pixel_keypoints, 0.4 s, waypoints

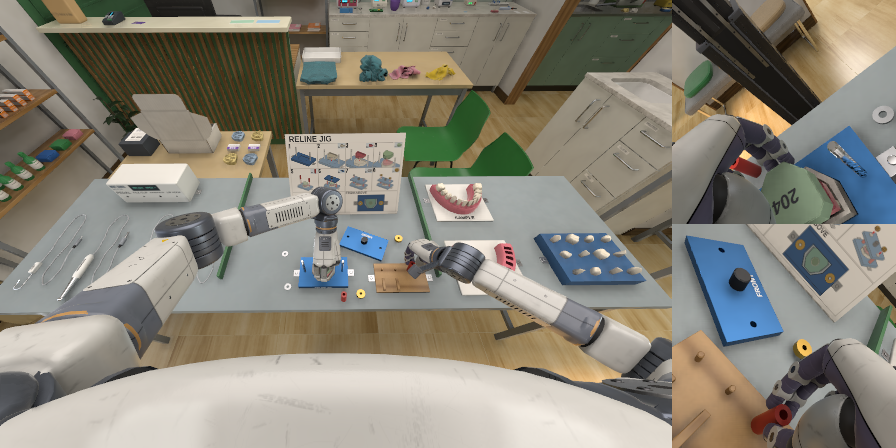R 245 130 720, 1 61 79, -26 -76 59, 9, tips 15 34 124, 24 58 126, 6 57 125, -10 40 63, -21 39 57. L -42 134 705, 1 58 81, 1 -81 58, 52, tips 15 -10 124, 24 -78 125, 6 -78 125, -10 -43 56, -22 -42 51. Base. Head 0 54. Camera 712, 0 -58 -81

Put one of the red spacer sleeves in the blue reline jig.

R574520455565555465563548458t501514495i498491497m500493497r500500496l501500498 L483533494486543501485581488t500507500i500490500m500489500r500501502l501501500 B500500500
